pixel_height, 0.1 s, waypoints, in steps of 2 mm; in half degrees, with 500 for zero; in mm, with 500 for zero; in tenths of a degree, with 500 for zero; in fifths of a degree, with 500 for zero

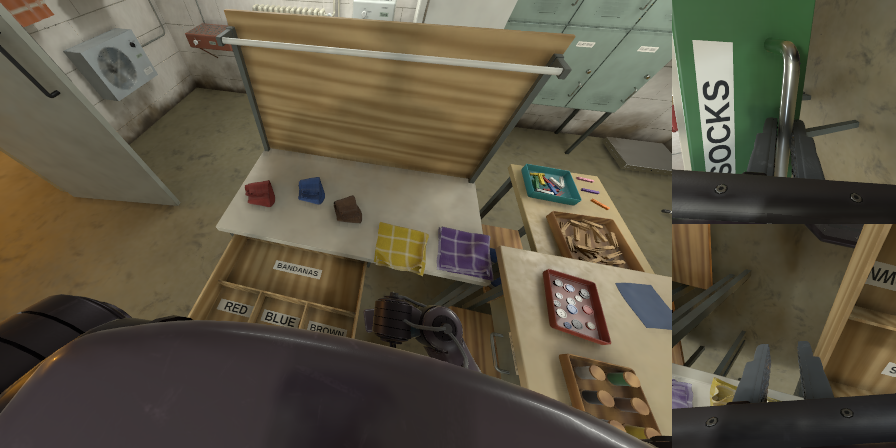R 138 635 124, 17 97 19, -98 18 -5, 24. L -227 841 5, 19 46 87, -10 89 -45, 12. Base. Head 12 56. Camera 1534, 0 83 56, 100 0 0

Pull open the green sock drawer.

R387317450501500500500 L261378346498501500488 B500500500 E499498
